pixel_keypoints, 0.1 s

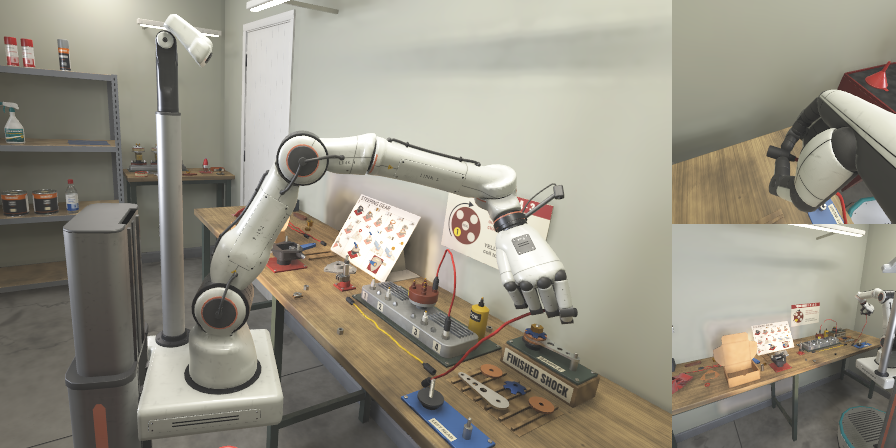R 443 182 848, 42 88 22, -17 31 -93, 2, tips 25 50 154, 26 81 156, 9 64 89, -14 61 79, -31 59 72. Base. Camera 681, 8 -96 -27

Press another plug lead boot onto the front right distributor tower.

R706540500721614504726620510t503517492i503482490m500499500r499500500l501500500 B500500500
